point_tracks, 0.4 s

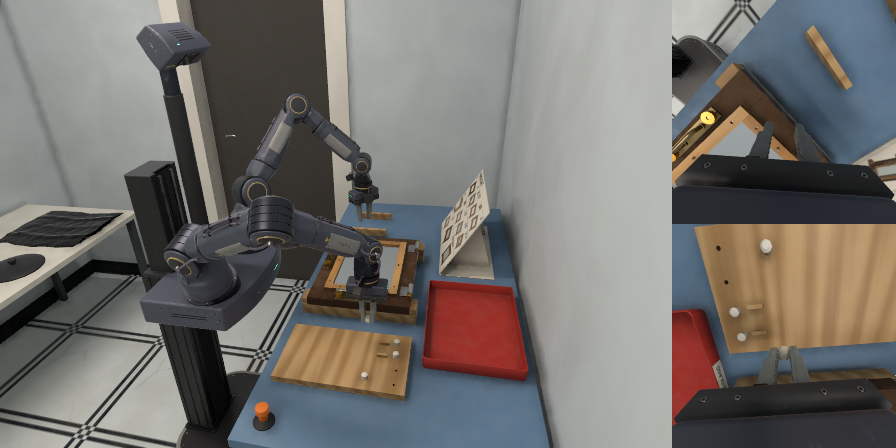R 92 265 1253, 6 89 45, -97 -5 23, 16. L 112 -26 1724, 6 89 45, 87 -27 42, 31. Base. Camera 907, -5 -89 -45
0: (366.0, 280.5, 1.199)
1: (373.4, 316.0, 1.249)
2: (361.0, 314.8, 1.257)
10: (362.5, 188.1, 1.670)
11: (368.9, 214.6, 1.735)
12: (358.1, 218.1, 1.713)
base: (0.000, 0.000, 0.000)

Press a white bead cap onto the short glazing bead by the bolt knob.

0: (361.9, 252.7, 1.256)
1: (367.6, 287.6, 1.307)
2: (358.7, 286.8, 1.313)
